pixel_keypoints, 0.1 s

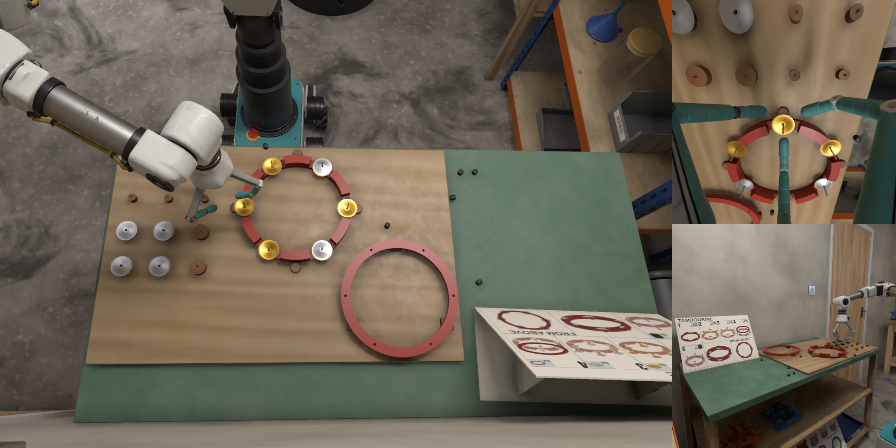R -243 -53 1022, -5 33 94, 50 -81 31, 51, tips 0 -32 171, 28 16 170, -27 16 171. Base. Camera 1020, 6 -33 -94

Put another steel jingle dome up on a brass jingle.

R344448489350499491367464489t500500500i501501500m499500500
